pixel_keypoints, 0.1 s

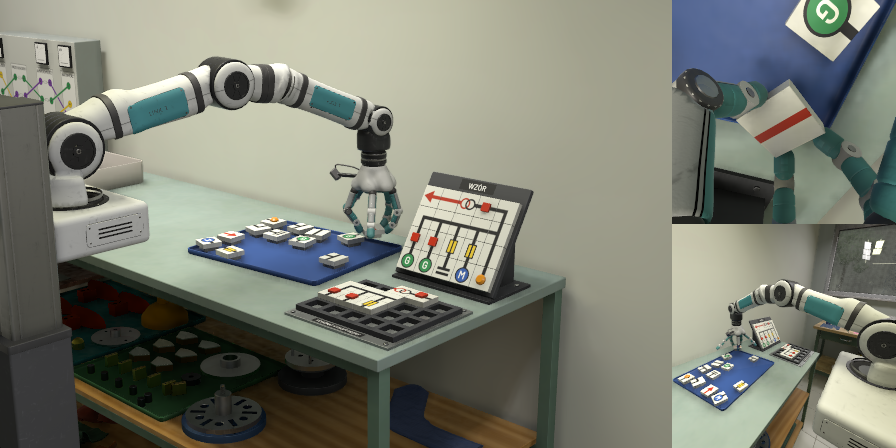R 89 5 2361, 1 96 27, 98 -7 21, 50, tips 0 -33 146, 118 -38 124, 19 27 146, -19 26 146, -112 -36 129. Base. Camera 1574, -1 -96 -27

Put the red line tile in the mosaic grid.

R534415480522492480545489480t500507497i500500500m498495499r503494498l499500500 B500500500
